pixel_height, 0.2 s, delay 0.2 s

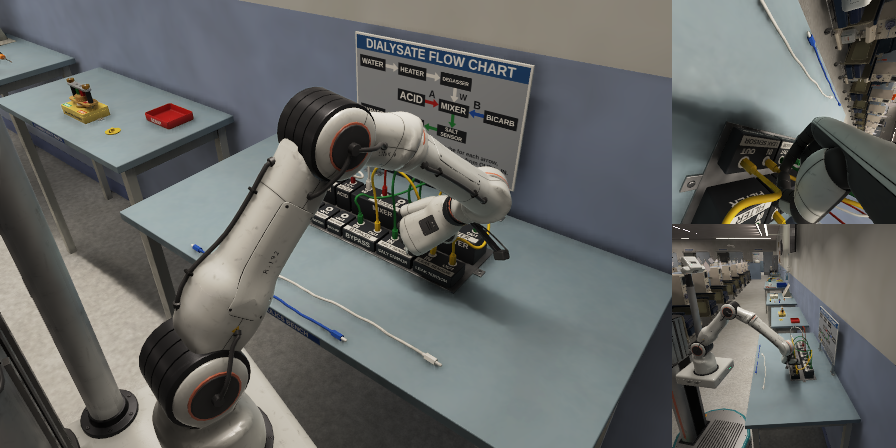R 186 758 1010, 22 60 77, -91 41 -6, 0, tips 25 56 154, 27 73 156, 10 65 89, -15 61 79, -31 59 72. Base. Camera 836, -3 57 82, 100 5 0

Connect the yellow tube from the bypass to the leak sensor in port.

R430243060500500500500t501514494i502488493m500499501r500500501l501500501 B500500500
